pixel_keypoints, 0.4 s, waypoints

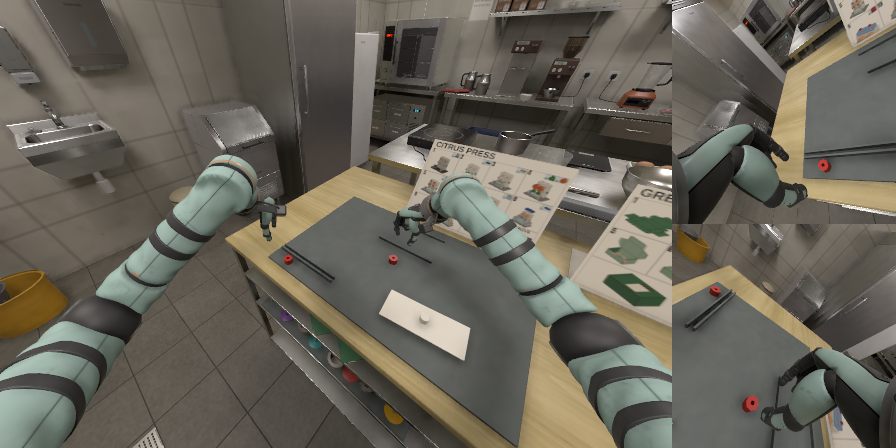R 183 34 604, -1 79 62, -48 -55 69, 20, tips 13 16 104, 13 61 105, 5 36 62. L -157 14 544, 1 78 62, -1 62 -78, 22, tips 12 -15 105, 13 -63 106, 5 -37 63. Base. Camera 551, 0 -78 -63

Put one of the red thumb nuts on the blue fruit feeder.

R565491634562545618552530621t500499500i500502500m500500500 L443491758451545735448531719t500500500i500500500m500500500 B500500500
